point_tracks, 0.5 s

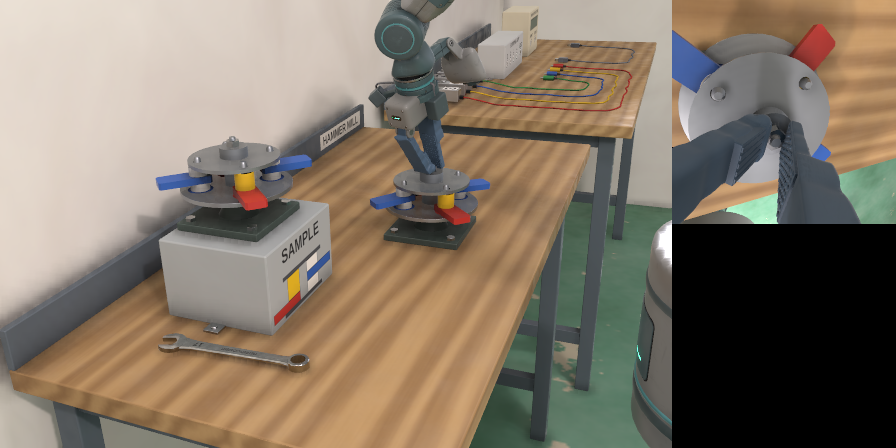R 165 -106 1272, 26 77 59, 64 -59 49, 12. Camera 530, -4 -92 -39
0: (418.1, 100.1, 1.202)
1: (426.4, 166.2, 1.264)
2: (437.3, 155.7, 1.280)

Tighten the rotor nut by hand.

0: (419.3, 91.5, 1.198)
1: (425.8, 160.1, 1.258)
2: (440.5, 146.1, 1.279)
